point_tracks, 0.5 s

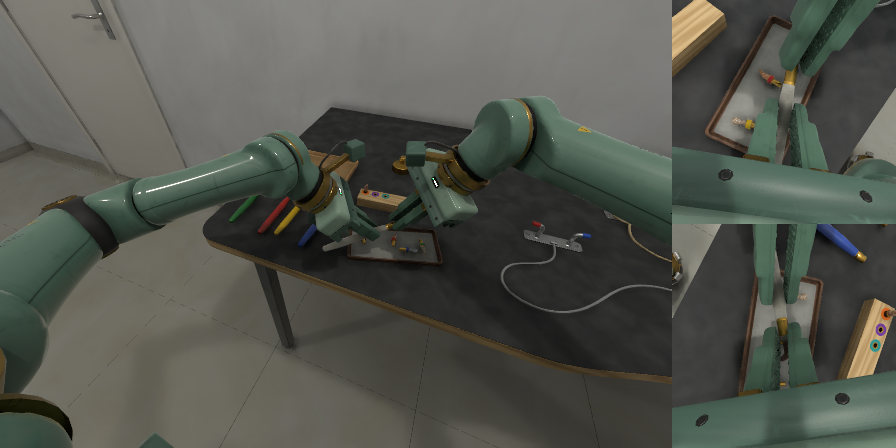R 111 -7 476, -48 49 73, -25 -87 42, 9. L 62 10 489, 69 44 58, 14 70 -70, 13. Camera 414, 0 -72 -70
0: (452.3, 177.4, 0.389)
1: (401.0, 226.2, 0.470)
2: (395.3, 212.0, 0.482)
10: (322.0, 195.4, 0.419)
11: (371.7, 235.1, 0.477)
12: (367.5, 222.1, 0.500)

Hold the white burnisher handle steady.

0: (455.4, 175.2, 0.387)
1: (403.1, 222.7, 0.471)
2: (399.0, 212.9, 0.479)
10: (323.1, 195.4, 0.419)
11: (372.2, 232.3, 0.481)
12: (369.6, 224.4, 0.495)
